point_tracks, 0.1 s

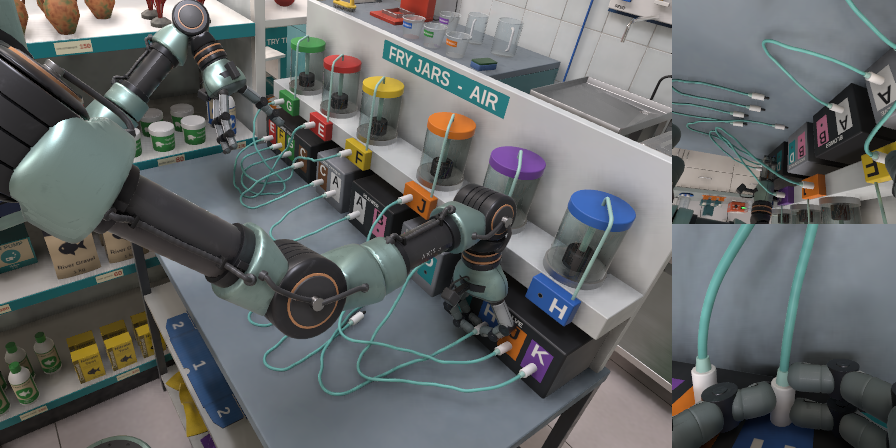R 242 184 844, 11 86 49, -64 -32 70, 5, tips 0 -13 129, 12 10 131, -12 10 131. L -163 -184 990, 49 85 16, 56 -45 69, 126, tips 0 75 146, 12 -74 146, -12 -74 147. Base. Camera 1516, 7 -80 -59
0: (479.8, 273.8, 0.785)
1: (483.8, 334.6, 0.835)
2: (471.2, 327.6, 0.853)
3: (0.000, -0.013, 0.129)
4: (0.012, 0.010, 0.131)
5: (-0.012, 0.010, 0.131)
10: (221.3, 76.3, 0.971)
11: (276.7, 119.3, 1.041)
12: (227.2, 143.2, 0.940)
13: (0.000, 0.075, 0.146)
14: (0.012, -0.074, 0.146)
15: (-0.012, -0.074, 0.147)
base: (0.000, 0.000, 0.000)

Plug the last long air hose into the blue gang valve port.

0: (479.1, 274.2, 0.783)
1: (481.8, 334.4, 0.835)
2: (471.9, 328.8, 0.849)
3: (0.000, 0.004, 0.118)
4: (0.012, -0.005, 0.122)
5: (-0.012, -0.005, 0.121)
10: (221.2, 76.2, 0.971)
11: (276.6, 119.3, 1.041)
12: (227.1, 143.1, 0.940)
13: (0.000, 0.076, 0.146)
14: (0.012, -0.074, 0.147)
